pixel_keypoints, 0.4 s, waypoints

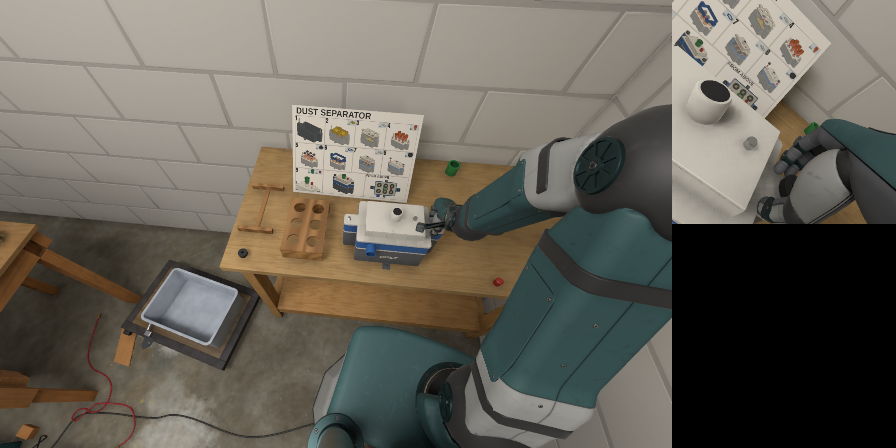R 277 6 787, 0 52 86, 20 -84 51, 33, tips 18 26 124, 21 70 125, 5 77 127. Base. Head 21 58. Camera 826, 0 -53 -85

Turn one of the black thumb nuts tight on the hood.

R626466499609513502610494496t498498500i500500500m499489496 B500500500
